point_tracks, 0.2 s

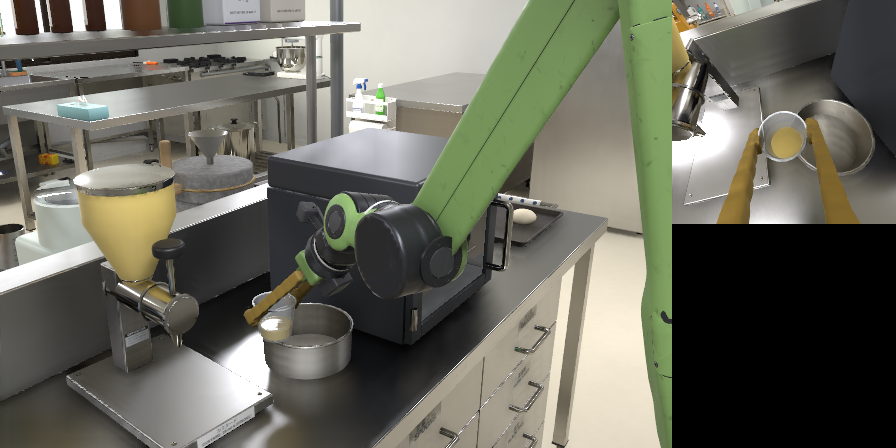R -95 128 996, -50 50 70, 70 -23 67, 64. Camera 577, 0 -94 -33
0: (310.6, 271.0, 0.912)
1: (251.5, 315.4, 0.968)
2: (293.5, 297.8, 1.024)

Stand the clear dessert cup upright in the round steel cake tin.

0: (325.4, 261.4, 0.949)
1: (269.1, 303.9, 1.009)
2: (308.8, 287.9, 1.062)
